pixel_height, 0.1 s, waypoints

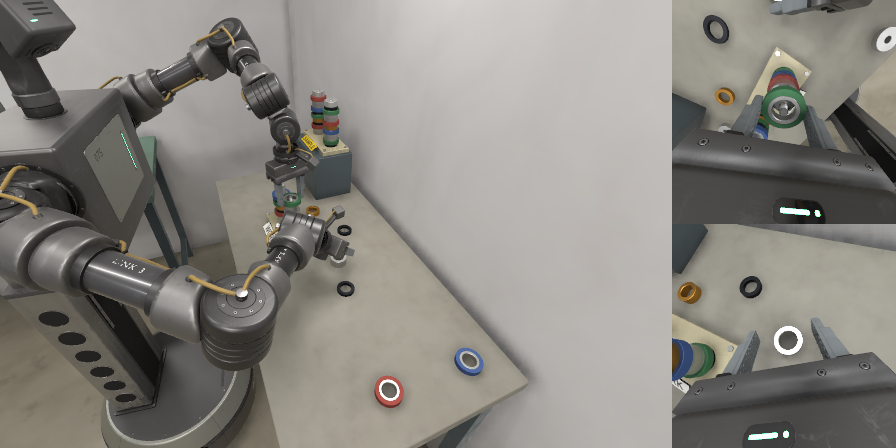R 16 603 660, 38 71 60, 84 1 -54, 72. L -121 495 744, 0 100 0, -74 0 -67, 57. Base. Camera 667, 1 62 78, 100 -1 0

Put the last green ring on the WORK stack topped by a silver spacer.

R337256025500500500493 L290202154501499500490 B500500500
